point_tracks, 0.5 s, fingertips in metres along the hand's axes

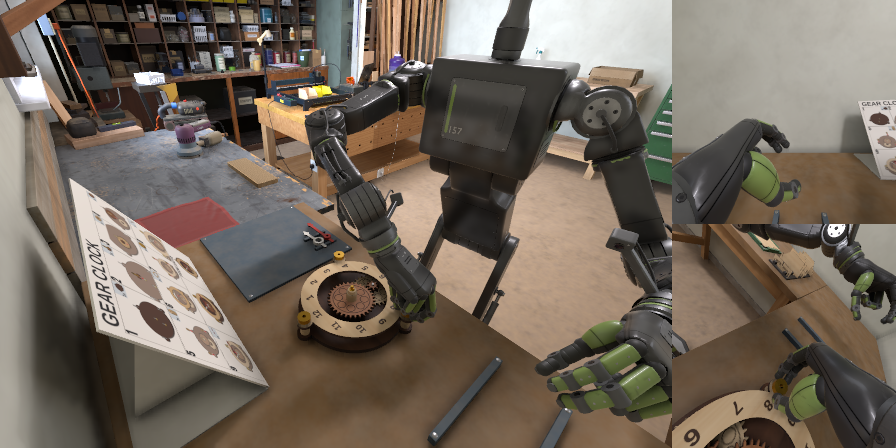R 135 160 591, -2 83 55, 83 33 -46, 18, tips 14 30 124, 24 63 125, 6 64 125, -10 40 58, -21 40 52. L 249 174 353, -82 51 25, 34 8 94, 50, tips 15 -15 124, 23 -79 126, 6 -79 125, -10 -41 66, -21 -39 59. Base. Camera 1362, 2 -84 -54
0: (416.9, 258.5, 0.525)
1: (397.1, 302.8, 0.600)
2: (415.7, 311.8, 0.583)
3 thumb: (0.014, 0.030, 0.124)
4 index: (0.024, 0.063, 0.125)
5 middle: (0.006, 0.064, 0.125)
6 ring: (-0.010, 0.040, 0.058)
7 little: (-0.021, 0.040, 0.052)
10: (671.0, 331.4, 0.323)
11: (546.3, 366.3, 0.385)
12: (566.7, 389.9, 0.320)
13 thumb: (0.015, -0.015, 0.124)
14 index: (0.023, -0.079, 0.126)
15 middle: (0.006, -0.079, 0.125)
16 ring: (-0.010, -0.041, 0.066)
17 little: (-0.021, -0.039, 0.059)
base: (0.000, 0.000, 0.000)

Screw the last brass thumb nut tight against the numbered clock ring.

0: (417.5, 258.3, 0.527)
1: (404.3, 302.6, 0.602)
2: (409.6, 311.5, 0.584)
3 thumb: (0.017, 0.044, 0.120)
4 index: (0.022, 0.053, 0.122)
5 middle: (0.005, 0.056, 0.122)
6 ring: (-0.010, 0.042, 0.056)
7 little: (-0.021, 0.041, 0.051)
10: (671.4, 331.3, 0.323)
11: (546.6, 366.4, 0.385)
12: (567.1, 390.0, 0.320)
14 index: (0.023, -0.079, 0.125)
17 little: (-0.021, -0.039, 0.060)
